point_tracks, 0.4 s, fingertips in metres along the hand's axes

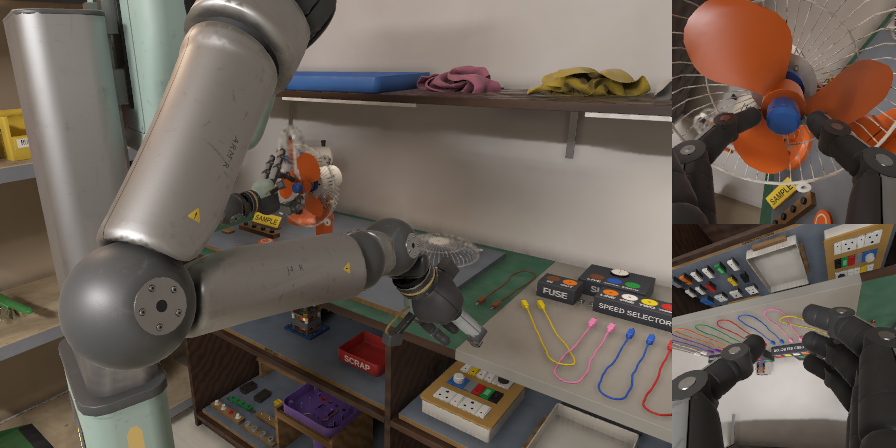R 199 171 814, 55 60 58, -56 -25 79, 29, tips 0 -24 145, 23 23 147, 0 22 147, -23 23 147. L -114 -96 1410, 64 -26 73, 38 92 -1, 36, tips 0 28 145, 23 -102 130, 0 -26 146, -23 -102 129. Base. Camera 1369, -2 -95 -31
0: (427.2, 291.3, 0.745)
1: (473.2, 338.0, 0.795)
2: (449.6, 325.1, 0.834)
3 thumb: (0.000, -0.024, 0.145)
4 index: (0.023, 0.023, 0.147)
5 middle: (0.000, 0.022, 0.147)
6 ring: (-0.023, 0.023, 0.147)
10: (260.7, 197.8, 1.323)
11: (297.2, 197.5, 1.410)
12: (289.3, 178.5, 1.411)
13 thumb: (0.000, 0.028, 0.145)
14 index: (0.023, -0.102, 0.130)
15 middle: (0.000, -0.026, 0.146)
16 ring: (-0.023, -0.102, 0.129)
base: (0.000, 0.000, 0.000)

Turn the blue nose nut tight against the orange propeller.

0: (427.2, 291.0, 0.745)
1: (473.4, 337.9, 0.795)
2: (449.5, 324.9, 0.834)
5 middle: (0.000, 0.022, 0.146)
6 ring: (-0.023, 0.023, 0.146)
10: (260.7, 198.1, 1.323)
11: (300.6, 190.8, 1.395)
12: (285.7, 185.3, 1.426)
14 index: (0.023, -0.102, 0.129)
16 ring: (-0.023, -0.102, 0.130)
